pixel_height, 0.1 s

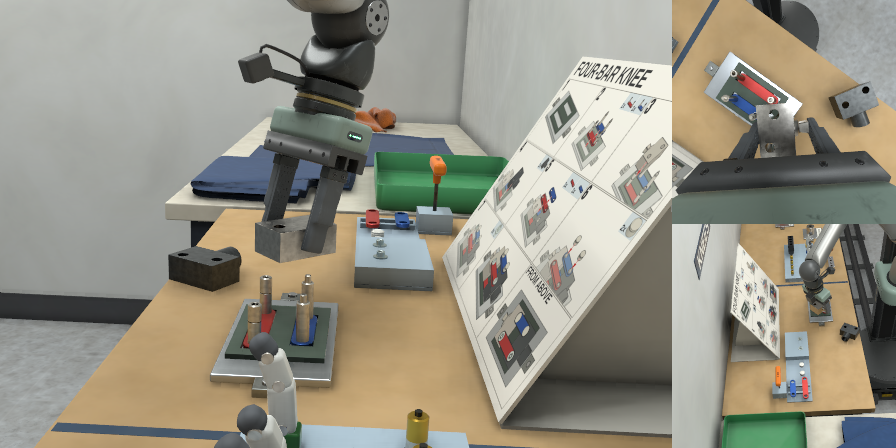R -38 196 722, -23 96 -18, -62 0 79, 65. Camera 282, 1 25 97, 100 -4 0

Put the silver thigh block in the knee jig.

R290229090500524500490
